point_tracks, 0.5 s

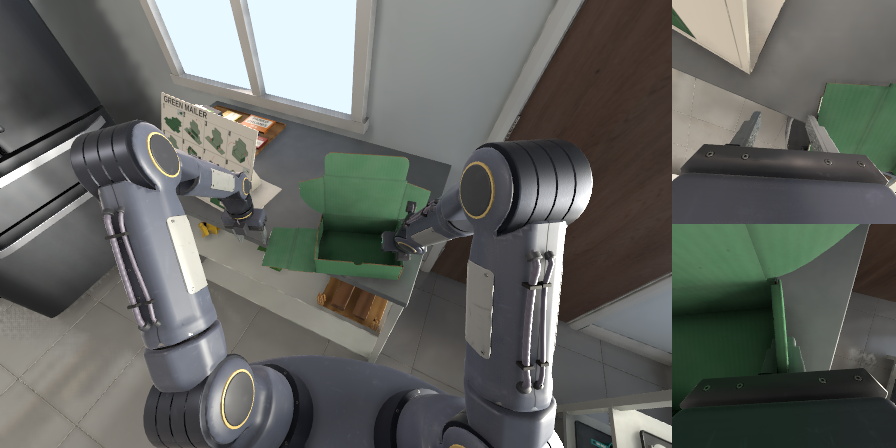R 181 74 808, 4 24 97, 99 8 -6, 9. L -258 45 842, 0 62 78, 100 7 -6, 65. Base. Head 8 52. Camera 705, 0 -62 -79
0: (404.2, 240.5, 0.692)
1: (391.1, 247.4, 0.809)
2: (400.9, 248.3, 0.807)
10: (241.4, 212.2, 0.748)
11: (265.3, 238.6, 0.839)
12: (238.5, 236.5, 0.844)
base: (0.000, 0.000, 0.000)
head: (0.141, 0.906)

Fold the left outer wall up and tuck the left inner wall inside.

0: (404.2, 240.6, 0.692)
1: (392.6, 247.4, 0.809)
2: (399.4, 248.0, 0.808)
10: (244.8, 211.5, 0.747)
11: (268.4, 237.9, 0.838)
12: (241.6, 235.6, 0.844)
head: (0.140, 0.905)
